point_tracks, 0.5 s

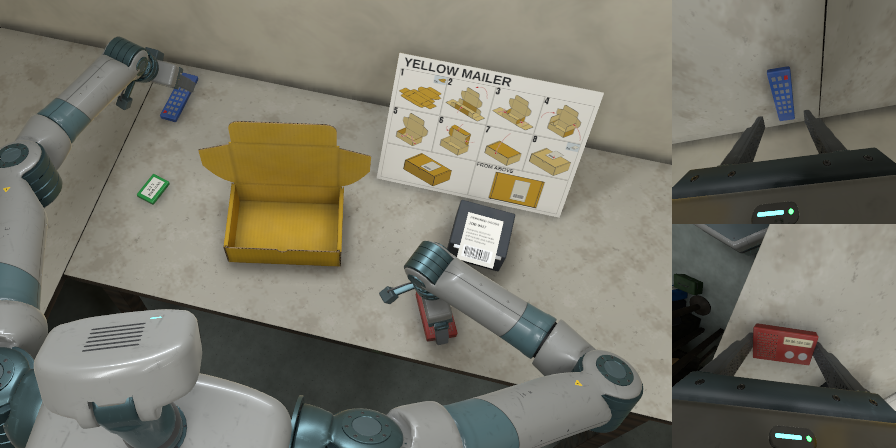R 206 185 1462, 16 43 89, -17 -87 46, 107. L -382 -335 1662, 15 -2 99, -95 -27 14, 74. Base. Camera 1396, 1 -46 -89
0: (431.7, 292.1, 1.356)
1: (441.7, 341.1, 1.433)
2: (427.0, 284.0, 1.491)
10: (152.6, 71.1, 1.544)
11: (154.9, 76.0, 1.669)
12: (191.4, 85.8, 1.656)
base: (0.000, 0.000, 0.000)

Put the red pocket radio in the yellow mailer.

0: (431.1, 284.8, 1.334)
1: (441.0, 332.3, 1.414)
2: (426.1, 279.4, 1.468)
10: (152.5, 71.1, 1.544)
11: (154.8, 76.1, 1.669)
12: (191.3, 85.8, 1.656)
